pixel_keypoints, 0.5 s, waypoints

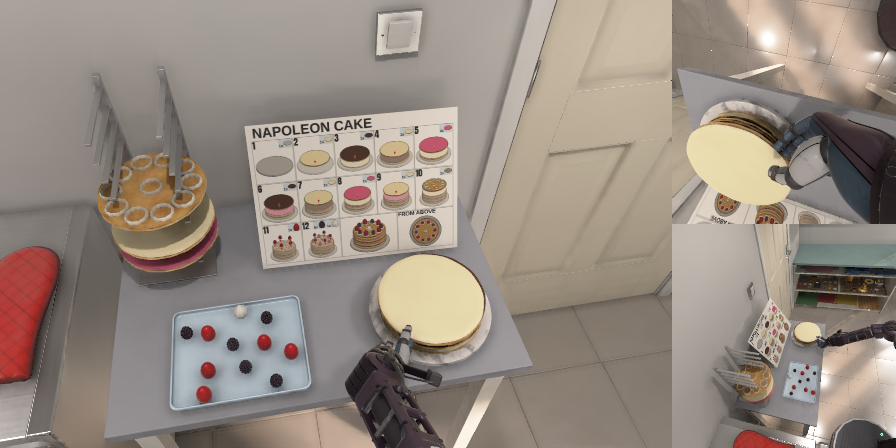R 123 197 930, 37 -57 73, -6 77 63, 18, tips 12 24 104, 20 55 105, 5 55 105, -8 34 55, -18 33 50. Base. Camera 1721, -1 -65 -76

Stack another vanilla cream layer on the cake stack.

R550741507572647504569671508t500500500i500500500m500501500r500500500l500500500 B500500500
